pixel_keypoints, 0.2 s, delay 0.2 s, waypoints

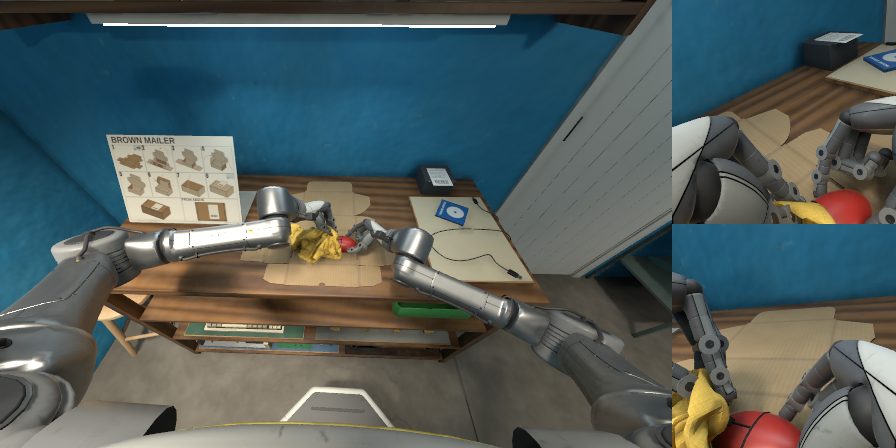R 44 59 736, -71 46 53, 2 -74 67, 28, tips 13 19 133, 16 80 136, 7 47 74, -11 45 66. L -17 24 714, 36 71 60, -40 70 -59, 0, tips 18 -48 133, 27 -57 137, 5 -51 136, -11 -46 129. Base. Head 3 47. Camera 1430, 0 -68 -74

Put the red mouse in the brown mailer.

R542502505512532513512521499t502511499i501489498m500500499r500500498 L458458485475505486479498486t505465479i491528486m500512492r500499500 B500500500
